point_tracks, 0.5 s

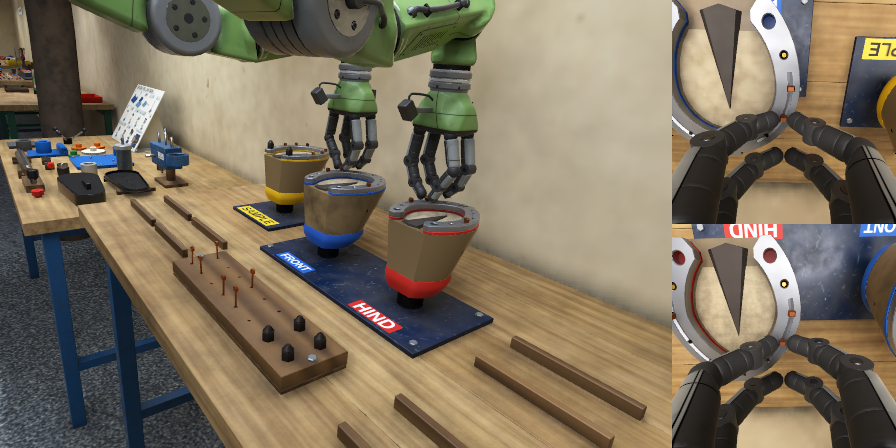R 154 -53 729, -6 94 33, -60 -30 74, 7, tips 19 -13 146, 18 11 147, -18 8 145, -18 -9 145. L 25 -117 893, -6 94 33, -60 -30 74, 7, tips 18 10 146, 18 -12 146, -18 -8 146, -18 9 145. Base. Camera 346, 6 -94 -33
0: (445.0, 110.1, 0.690)
1: (441.2, 191.3, 0.719)
2: (428.0, 187.0, 0.739)
3: (0.019, -0.013, 0.146)
4: (0.018, 0.011, 0.147)
5: (-0.018, 0.008, 0.145)
6: (-0.018, -0.009, 0.145)
10: (352.4, 96.2, 0.854)
11: (343.7, 159.9, 0.903)
12: (352.5, 162.7, 0.883)
13: (0.018, 0.010, 0.146)
14: (0.018, -0.012, 0.146)
15: (-0.018, -0.008, 0.146)
16: (-0.018, 0.009, 0.145)
base: (0.000, 0.000, 0.000)

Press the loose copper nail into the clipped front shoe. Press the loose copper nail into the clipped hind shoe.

0: (438.7, 102.3, 0.696)
1: (437.4, 183.8, 0.722)
2: (419.4, 178.1, 0.750)
3: (0.019, -0.017, 0.146)
4: (0.018, 0.017, 0.146)
5: (-0.018, 0.016, 0.146)
6: (-0.018, -0.016, 0.146)
10: (358.3, 91.3, 0.838)
11: (347.4, 155.8, 0.892)
12: (360.3, 159.8, 0.863)
13: (0.018, 0.017, 0.147)
14: (0.018, -0.017, 0.146)
15: (-0.018, -0.016, 0.146)
16: (-0.018, 0.017, 0.146)
